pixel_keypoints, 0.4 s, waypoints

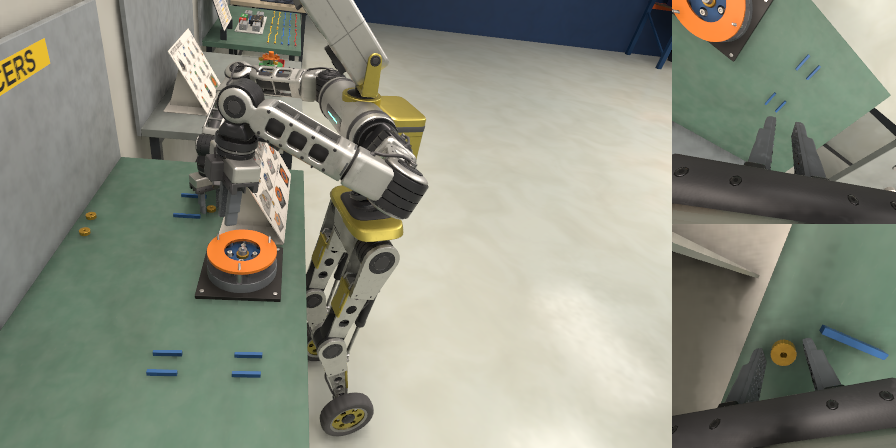R -390 -53 1422, -12 82 56, -76 29 -58, 44. L -194 -17 818, -22 84 50, 52 54 -66, 20. Base. Camera 824, 12 -82 -56

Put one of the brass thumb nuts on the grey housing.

R374425502378473493372476510 L399393500 B500500500
